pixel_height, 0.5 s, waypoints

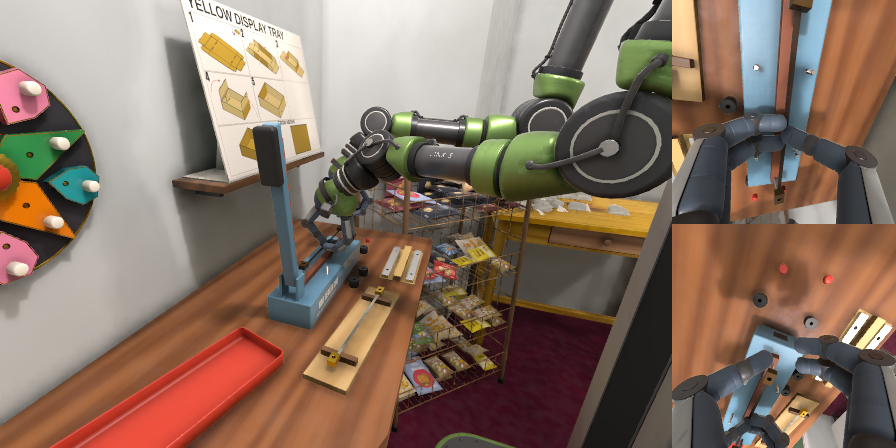R 33 279 801, 2 100 0, 99 -2 15, 21, tips 0 -20 130, 12 18 130, -12 18 131. L -17 299 655, -19 98 7, -92 -21 34, 0, tips 0 6 128, 12 -6 130, -12 -6 130. Base. Camera 382, 1 35 94, 100 -2 0

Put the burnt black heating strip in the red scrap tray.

R345216103500500500498t500502499i500498499m500499500 L332241102503478497500t500499499i500501499m500501500 B500500500
